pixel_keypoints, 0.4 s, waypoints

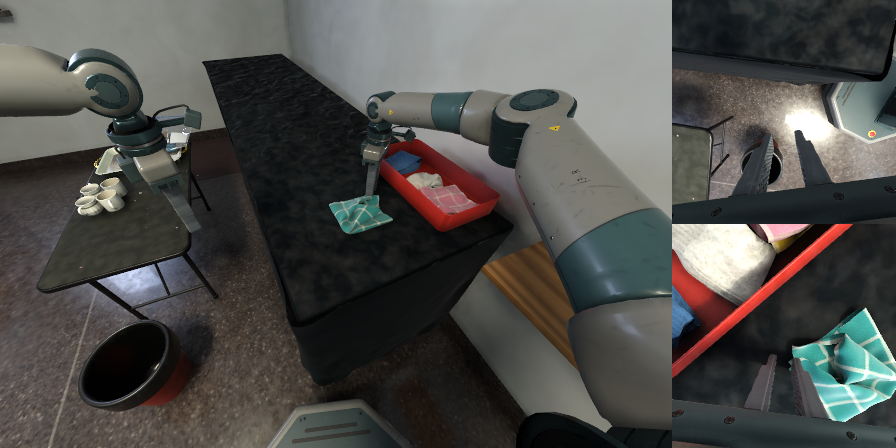R 117 -115 808, -2 73 68, -39 63 -68, 24. L -309 -10 512, 0 69 72, 65 55 -53, 34. Base. Head -6 46. Camera 524, 0 -69 -72

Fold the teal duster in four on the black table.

R541370440538419448534429446 L325420500 B500500500
